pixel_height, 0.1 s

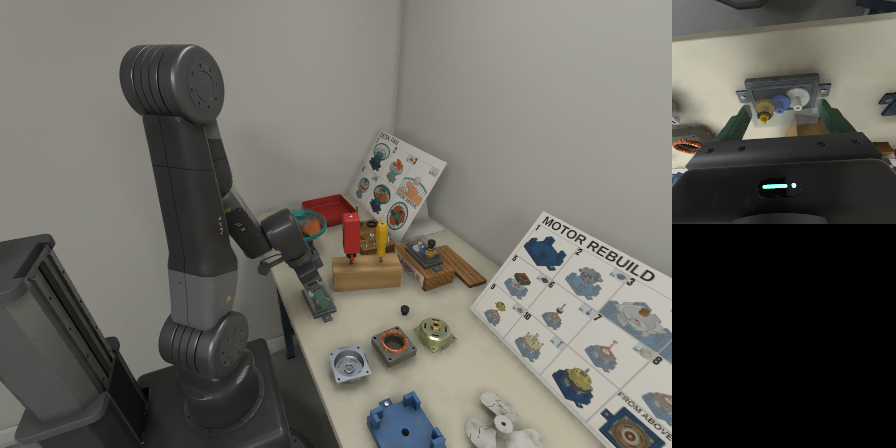R -65 604 650, 29 95 12, -39 0 92, 96. Base. Camera 649, -1 52 85, 100 2 0

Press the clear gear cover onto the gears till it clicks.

R316290042500500500490 B500500500
